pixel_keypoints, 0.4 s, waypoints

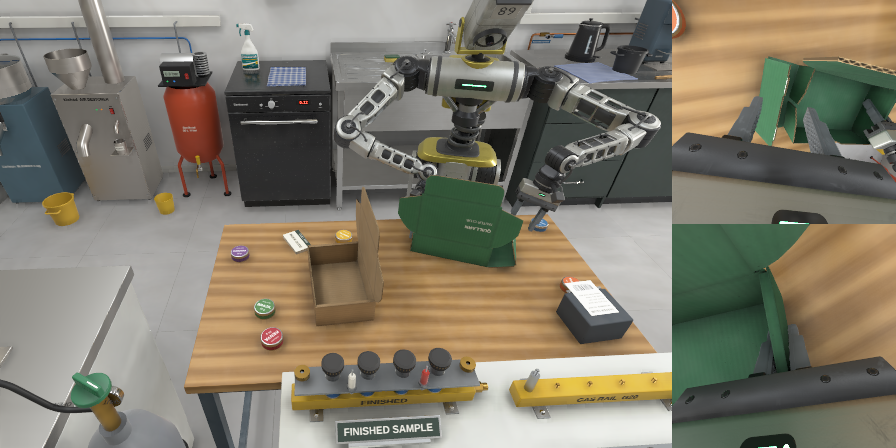R 260 38 1369, -16 98 11, -95 -19 24, 13. L 546 -4 1229, -29 81 50, -92 -38 9, 54. Base. Camera 883, 1 -80 -61

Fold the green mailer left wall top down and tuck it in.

R584467506581521504572518504 L694466530653504531692527527
